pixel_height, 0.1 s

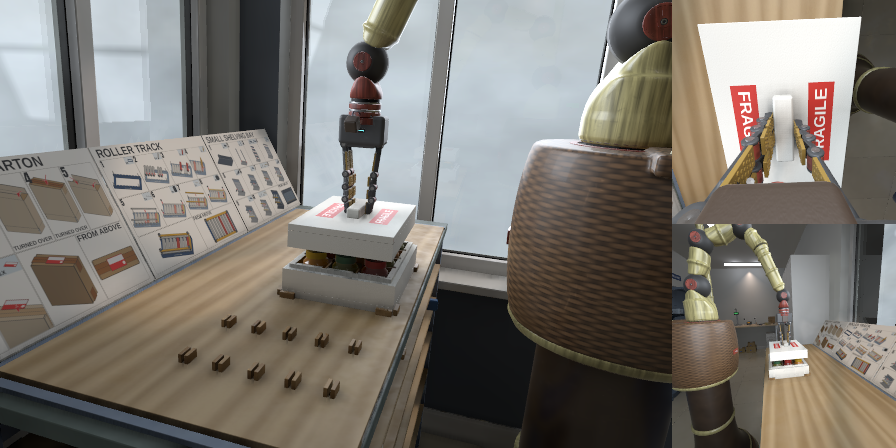R 61 213 987, 1 100 1, 96 -1 -29, 27. Base. Camera 395, 1 26 97, 100 -6 0

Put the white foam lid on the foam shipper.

R358206175499500500499 B500500500
